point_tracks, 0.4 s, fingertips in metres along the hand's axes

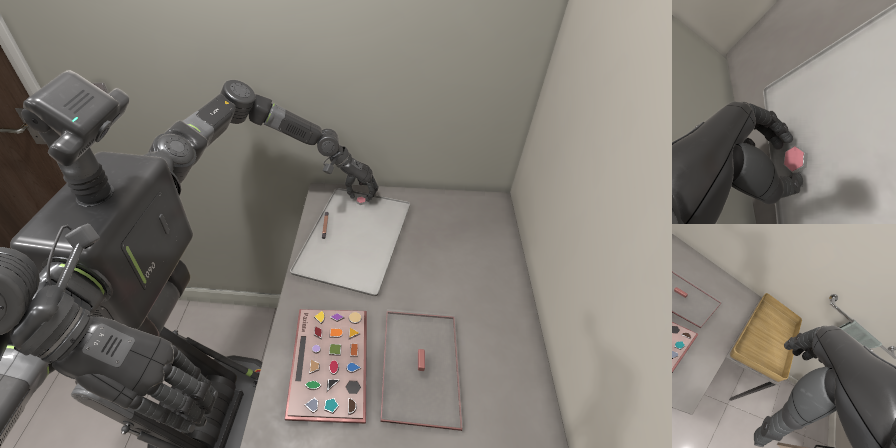R -213 203 549, 4 71 70, 98 11 -17, 96, tips 15 -12 123, 21 106 124, 4 106 125, -13 107 122, -28 104 102. L 83 -96 1505, 4 72 69, -98 -9 15, 38, tips 15 -20 124, 24 -73 126, 7 -74 126, -10 -41 66, -21 -39 60. Base. Camera 1019, -4 -71 -70
0: (126.7, 335.5, 0.465)
1: (120.4, 379.9, 0.558)
2: (206.5, 395.8, 0.539)
3 thumb: (0.015, -0.012, 0.123)
4 index: (0.021, 0.106, 0.124)
5 middle: (0.004, 0.106, 0.125)
6 ring: (-0.013, 0.107, 0.122)
7 little: (-0.028, 0.104, 0.102)
10: (359.4, 166.0, 1.422)
11: (351.0, 193.9, 1.510)
12: (368.1, 195.3, 1.501)
13 thumb: (0.015, -0.020, 0.124)
14 index: (0.024, -0.073, 0.126)
15 middle: (0.007, -0.074, 0.126)
16 ring: (-0.010, -0.041, 0.066)
17 little: (-0.021, -0.039, 0.060)
base: (0.000, 0.000, 0.000)

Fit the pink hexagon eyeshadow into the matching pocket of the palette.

0: (126.8, 335.3, 0.465)
1: (120.5, 379.7, 0.559)
2: (206.6, 395.6, 0.539)
10: (360.4, 167.2, 1.422)
11: (351.9, 195.1, 1.510)
12: (369.1, 196.5, 1.501)
14 index: (0.024, -0.074, 0.125)
